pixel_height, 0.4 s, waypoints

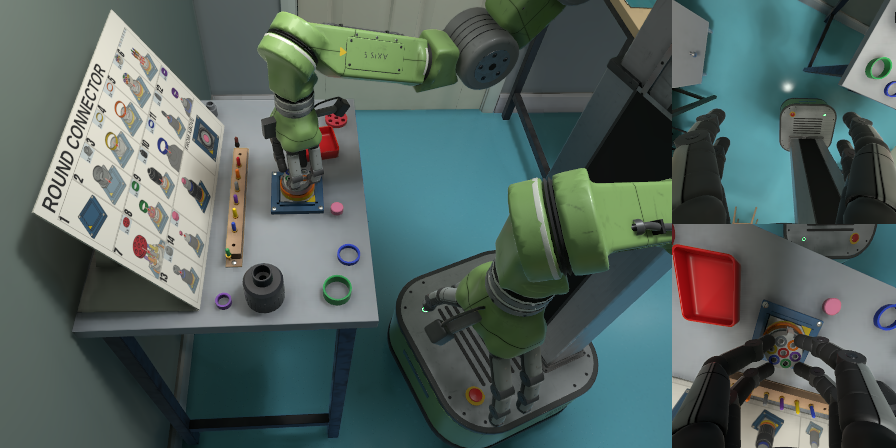R -42 685 605, 0 100 0, 41 0 -91, 20, tips 19 -17 145, 18 19 146, -18 19 145, -18 -20 146. L 185 573 235, 0 100 0, -40 0 92, 126, tips 18 74 147, 18 -74 147, -18 -74 147, -18 74 147. Base. Camera 749, 3 81 58, 100 -4 0

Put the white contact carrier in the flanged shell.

R296172059500501500485t499508497i500486495m500487495r500514495 L474350176500500500500 B500500500
